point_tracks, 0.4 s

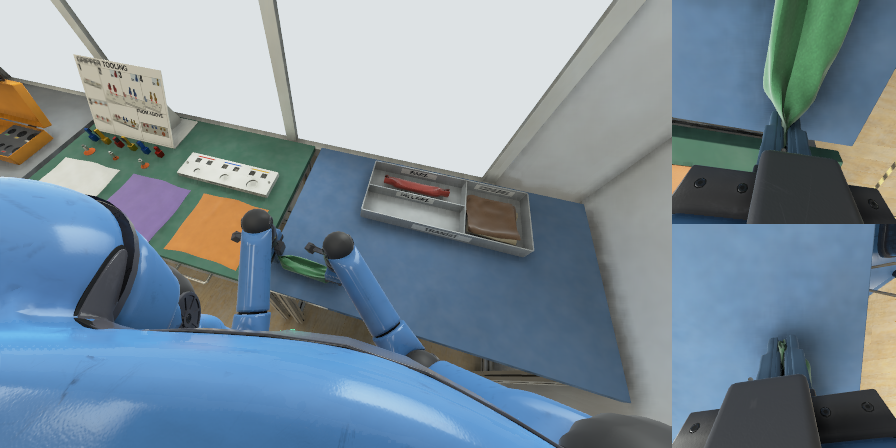R 6 169 807, 0 51 86, -29 82 -49, 8. L -200 111 841, 0 51 86, -29 83 -49, 7. Base. Camera 805, 0 -51 -86
0: (336.9, 261.8, 0.704)
1: (338.0, 272.1, 0.814)
2: (335.5, 280.2, 0.800)
10: (266.0, 240.3, 0.738)
11: (273.0, 260.3, 0.835)
12: (276.3, 252.9, 0.848)
base: (0.000, 0.000, 0.000)

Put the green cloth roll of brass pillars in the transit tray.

0: (336.9, 260.5, 0.696)
1: (338.0, 271.1, 0.806)
2: (335.5, 279.2, 0.793)
10: (265.2, 238.8, 0.729)
11: (272.4, 259.0, 0.826)
12: (275.7, 251.7, 0.839)
